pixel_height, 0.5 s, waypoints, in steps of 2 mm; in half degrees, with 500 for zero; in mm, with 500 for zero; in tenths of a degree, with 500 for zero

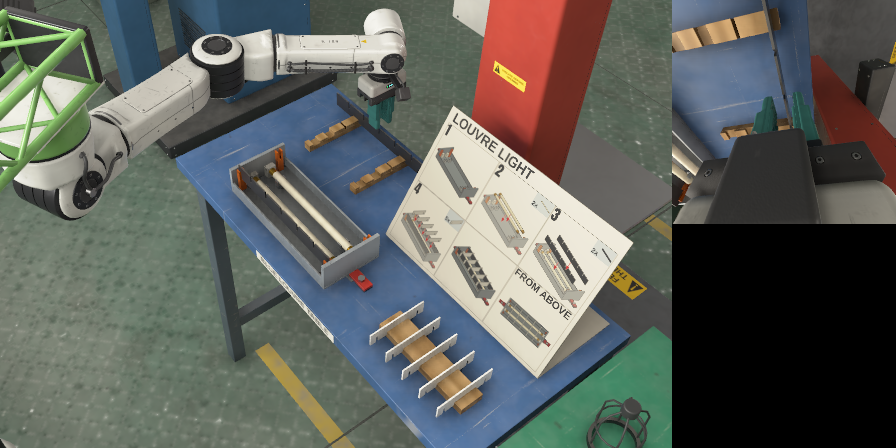R 91 1165 1343, 0 100 0, 80 0 60, 22. Base. Camera 2061, 0 75 66, 100 1 0

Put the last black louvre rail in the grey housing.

R379130429 B500500500
